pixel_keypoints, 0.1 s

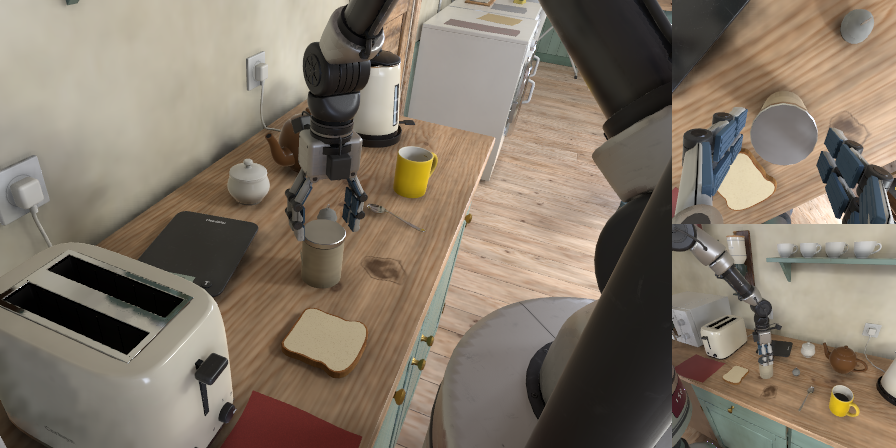R -19 -4 836, -8 82 57, 93 -15 34, 84. Camera 587, 7 -82 -57

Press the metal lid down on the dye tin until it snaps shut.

R492394497458498497516484497
